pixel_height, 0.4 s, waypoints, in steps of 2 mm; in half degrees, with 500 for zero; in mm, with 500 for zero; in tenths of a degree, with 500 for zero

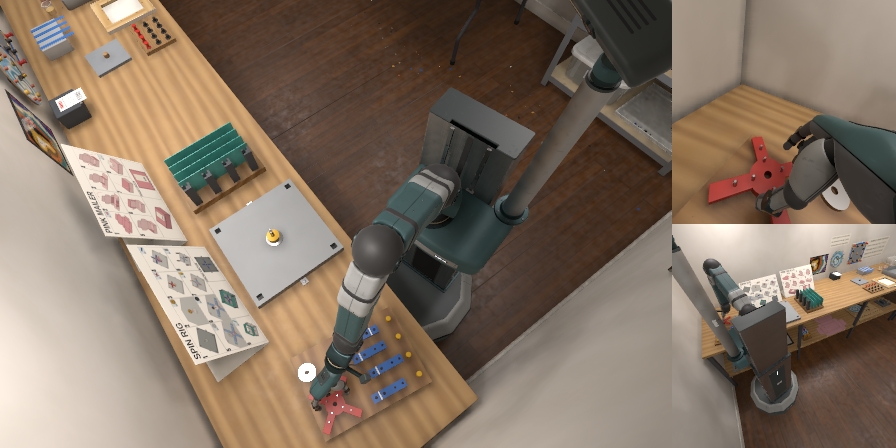R -106 1229 27, 19 92 -35, -88 0 -47, 49, tips 15 3 124, 15 90 125, 6 43 74. Base. Camera 2100, -7 90 42, 100 8 0

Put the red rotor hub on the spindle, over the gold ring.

R333402433499499499501t500500500i500500500m500500499
